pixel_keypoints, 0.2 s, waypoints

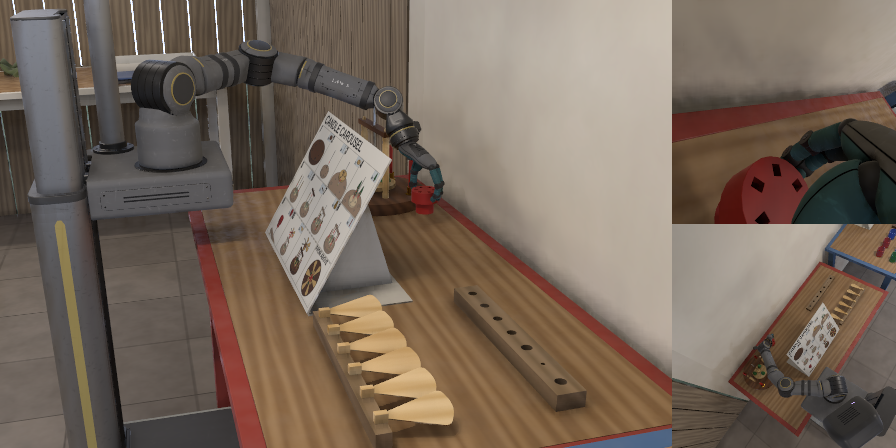R 197 -68 1718, 2 94 33, 63 25 -73, 53, tips 13 6 105, 20 72 105, 5 71 105. Base. Camera 594, -2 -94 -34

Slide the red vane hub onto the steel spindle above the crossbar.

R584335499574411494594418503t501520498i499488499m500489498 B500500500
